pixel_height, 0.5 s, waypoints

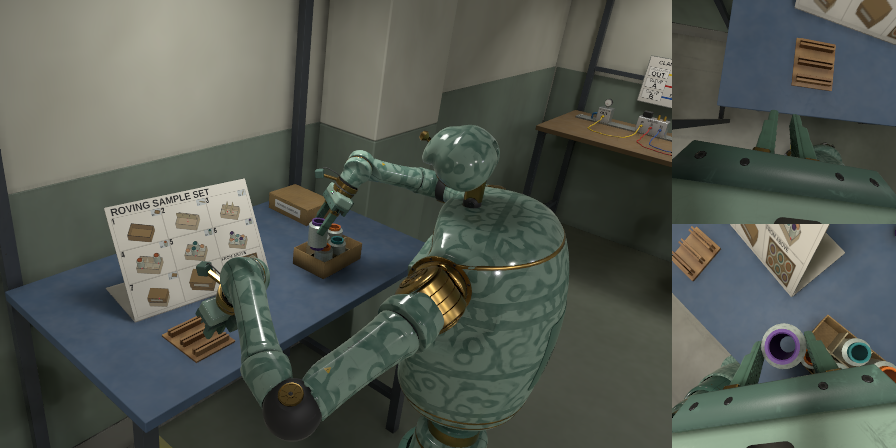R 19 756 1529, -47 87 -12, -24 1 97, 55. L -189 769 1022, -34 87 36, 72 0 70, 18. Base. Camera 937, 4 44 90, 100 -9 0

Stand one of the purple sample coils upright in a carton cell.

R318221180500515500490 L213329167 B500500500
